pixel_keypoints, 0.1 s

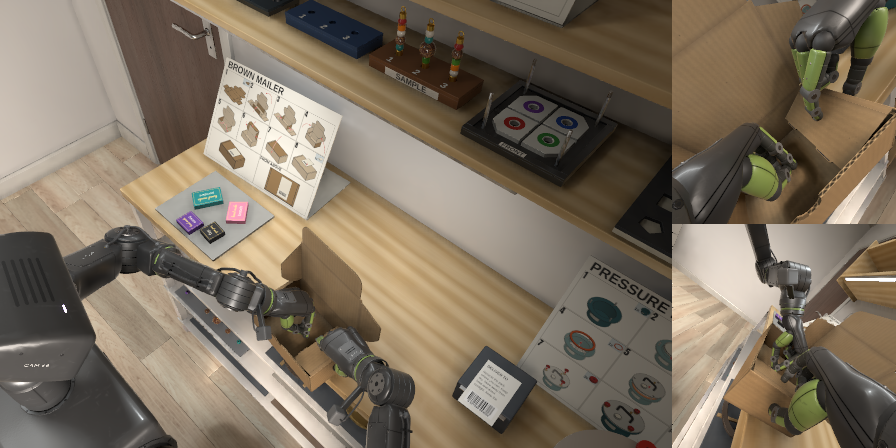R -12 279 1106, -18 36 92, -58 -79 20, 21, tips 16 22 124, 15 71 125, 6 44 64, -10 42 57, -22 41 52. L -74 241 1197, 12 70 71, -90 37 -21, 0, tips 15 -44 119, 25 -47 125, 4 -44 122, -10 -42 60, -21 -40 55. Base. Camera 1876, 0 -66 -75

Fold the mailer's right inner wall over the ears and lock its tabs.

R503683502497704503490689500t499507500i500494500m500500504r500500502l500499503 L457615507462664506470659506t497505501i503494502m498491505r500500500l500500500 B500500500
